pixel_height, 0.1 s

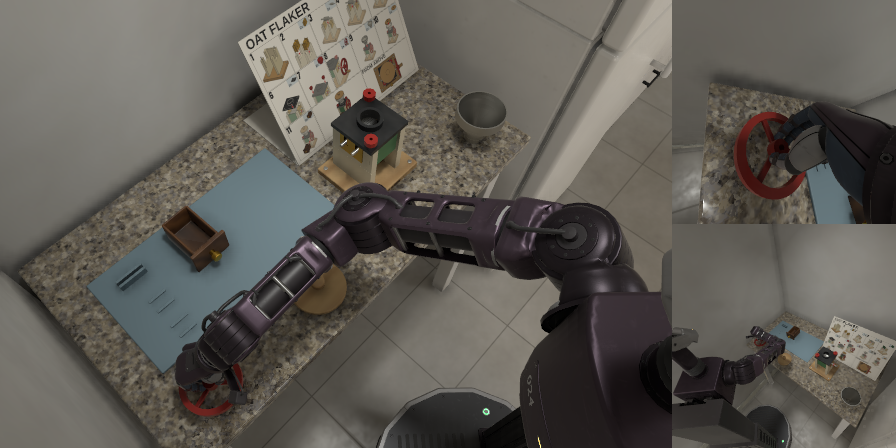R -214 935 227, 14 99 2, -98 14 -10, 16, tips 12 25 104, 20 53 106, 4 54 105, -9 35 48, -18 35 43. Base. Camera 1001, 0 87 50, 100 0 0

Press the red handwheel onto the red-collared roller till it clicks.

R208381067500500500485t502520493i499489497m500490496r500500500l500500500 B500500500
